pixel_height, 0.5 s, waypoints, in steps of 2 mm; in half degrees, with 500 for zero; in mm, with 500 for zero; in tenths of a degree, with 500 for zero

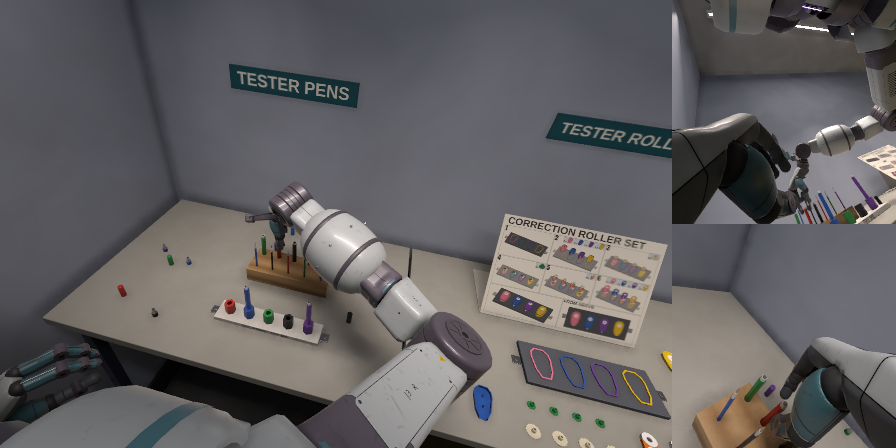R -117 638 754, -2 100 7, -22 -7 97, 12, tips 22 35 153, 23 81 155, 8 54 93. L -418 632 323, 74 26 62, -20 96 -17, 30, tips 22 -33 154, 30 -83 155, 6 -84 154. Base. Camera 1598, 5 60 80, 100 -8 0

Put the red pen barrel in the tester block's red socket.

R278241475501499500496t500504500i500496500m500500500 L087371483500500500501t500500500i500500500m500500500 B500500500
